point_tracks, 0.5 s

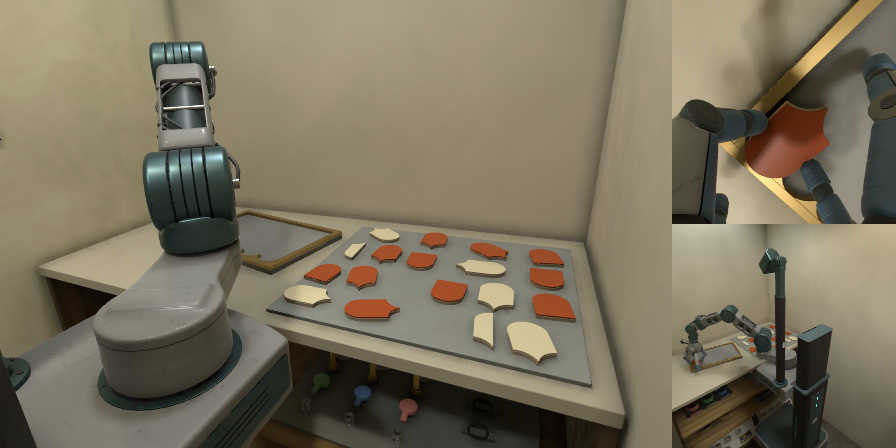R -363 -8 1085, -5 92 40, 78 28 -55, 51, tips 0 -34 157, 98 0 156, 0 36 157, -98 0 156. Base. Camera 379, -5 -94 -33
0: (197.8, 177.6, 1.037)
1: (194.1, 216.5, 1.104)
2: (209.7, 223.7, 1.065)
3: (0.000, -0.034, 0.157)
4: (0.098, 0.000, 0.156)
5: (0.000, 0.036, 0.157)
6: (-0.098, 0.000, 0.156)
base: (0.000, 0.000, 0.000)

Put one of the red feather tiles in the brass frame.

0: (199.5, 180.9, 1.043)
1: (197.3, 220.0, 1.107)
2: (209.7, 225.8, 1.076)
3: (0.000, -0.026, 0.154)
5: (0.000, 0.023, 0.153)
